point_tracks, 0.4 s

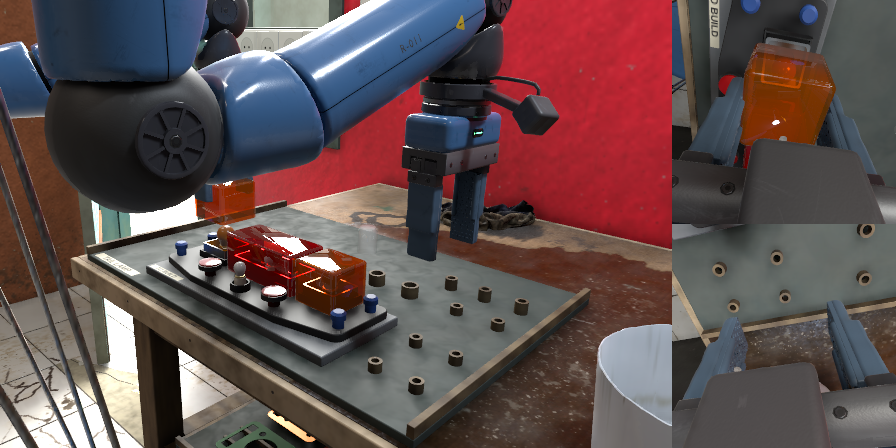R 108 13 568, -3 95 30, 69 -20 70, 65. L -151 -49 766, -2 95 30, 68 -21 70, 57. Base. Camera 320, 3 -95 -30
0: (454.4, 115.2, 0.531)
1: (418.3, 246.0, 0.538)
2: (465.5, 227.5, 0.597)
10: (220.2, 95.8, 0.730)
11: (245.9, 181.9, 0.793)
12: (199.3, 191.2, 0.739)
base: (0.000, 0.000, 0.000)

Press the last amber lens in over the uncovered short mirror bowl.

0: (454.2, 115.4, 0.532)
1: (418.4, 246.1, 0.538)
2: (465.5, 227.5, 0.598)
10: (221.1, 115.7, 0.738)
11: (243.7, 200.1, 0.798)
12: (203.4, 209.1, 0.750)
